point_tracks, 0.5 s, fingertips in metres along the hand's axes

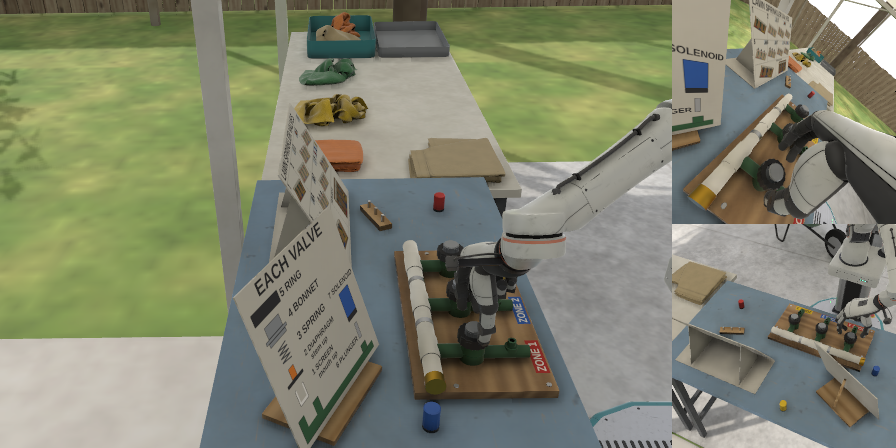R 252 167 1204, 1 86 51, -10 -51 86, 68, tips 21 18 177, 32 117 180, 8 99 173, -14 57 94, -30 56 85. Base. Camera 1723, -1 -86 -51
0: (481.8, 260.5, 1.143)
1: (482.1, 331.7, 1.167)
2: (468.3, 301.0, 1.242)
3 thumb: (0.021, 0.018, 0.177)
4 index: (0.032, 0.117, 0.180)
5 middle: (0.008, 0.099, 0.173)
6 ring: (-0.014, 0.057, 0.094)
7 little: (-0.030, 0.056, 0.085)
base: (0.000, 0.000, 0.000)

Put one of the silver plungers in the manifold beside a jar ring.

0: (481.7, 260.5, 1.143)
1: (484.5, 337.3, 1.154)
2: (466.1, 296.3, 1.255)
3 thumb: (0.021, -0.015, 0.176)
4 index: (0.021, 0.148, 0.177)
5 middle: (0.008, 0.061, 0.107)
6 ring: (-0.015, 0.058, 0.093)
7 little: (-0.030, 0.055, 0.084)
